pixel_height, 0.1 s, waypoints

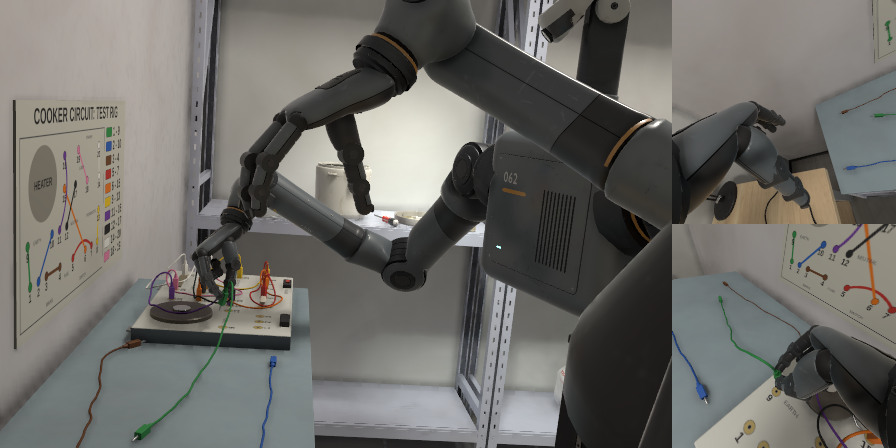R -189 366 1259, 28 91 -30, -87 10 -49, 0, tips 15 38 123, 24 57 124, 6 45 63, -14 43 56. L -19 95 665, 0 100 0, 93 0 36, 96, tips 17 13 122, 29 -106 123, 6 -107 125, -18 -107 121. Base. Camera 468, 1 17 99, 100 -8 0

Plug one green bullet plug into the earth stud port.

R223301079492496495501t507520492i498478490m500500500r500500500 L307201372500500500500 B500500500
